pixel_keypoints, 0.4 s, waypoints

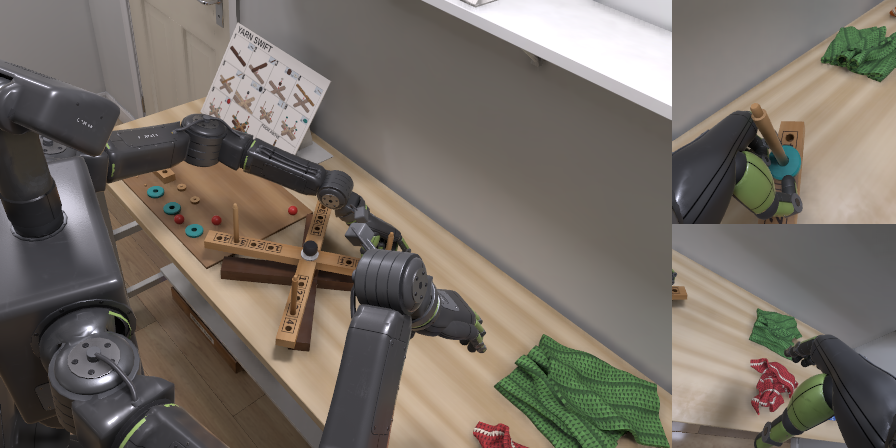R 127 169 808, -9 73 67, 89 -24 39, 96, tips 15 -12 123, 21 106 124, 4 106 125, -13 107 122, -28 104 102. L 108 102 1295, 3 94 35, -95 14 -29, 23, tips 17 -21 106, 17 -72 108, 7 -45 63, -10 -42 56, -22 -42 51. Base. Camera 1023, 9 -73 -67

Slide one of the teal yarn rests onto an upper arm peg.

R608595500554700500622659500 L547491500536569500557564501t499505501i500494500m500500500r500501500l500500500 B500500500
